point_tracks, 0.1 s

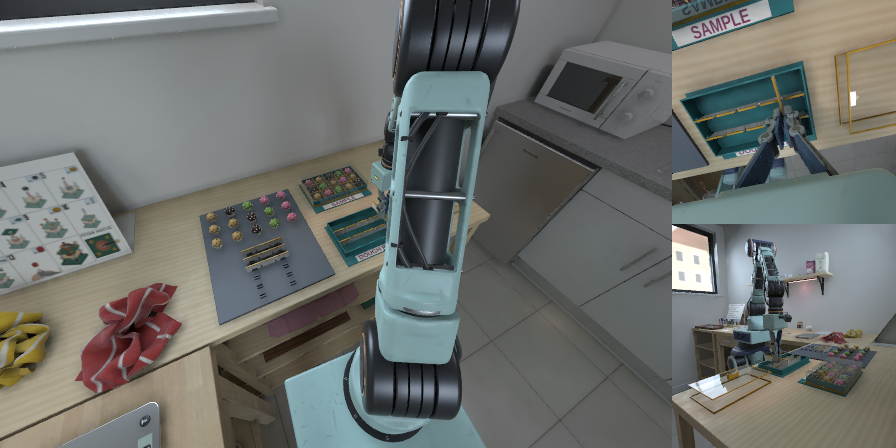R 151 -39 785, 1 66 75, 89 -34 29, 2. Base. Camera 626, 0 -66 -75
0: (388.5, 181.1, 0.695)
1: (379.6, 211.9, 0.782)
2: (385.4, 209.6, 0.788)
base: (0.000, 0.000, 0.000)

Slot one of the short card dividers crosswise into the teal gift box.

0: (388.3, 182.0, 0.697)
1: (379.8, 212.5, 0.784)
2: (385.0, 210.4, 0.790)
